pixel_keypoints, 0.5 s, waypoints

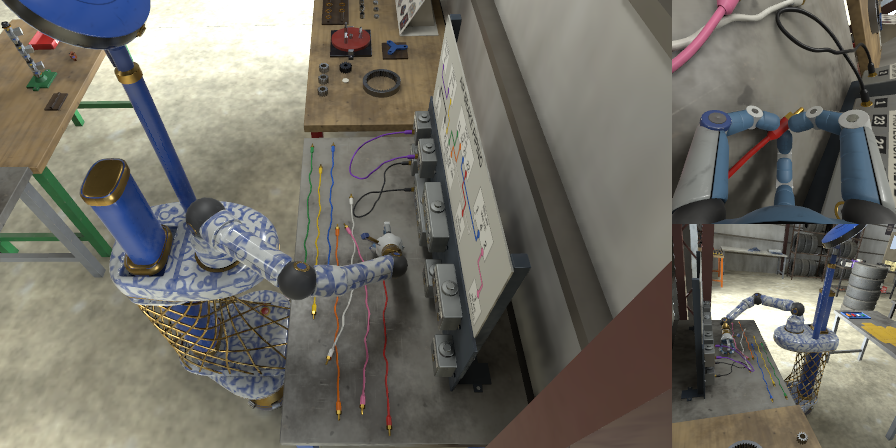R 170 42 1545, 0 -31 95, 84 -51 -16, 12, tips 0 -14 131, 12 7 129, -12 8 132. Base. Camera 1305, -3 -59 -81

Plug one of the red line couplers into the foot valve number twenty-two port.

R550525478545508479551504480t500504498i502502502m504493496 B500500500
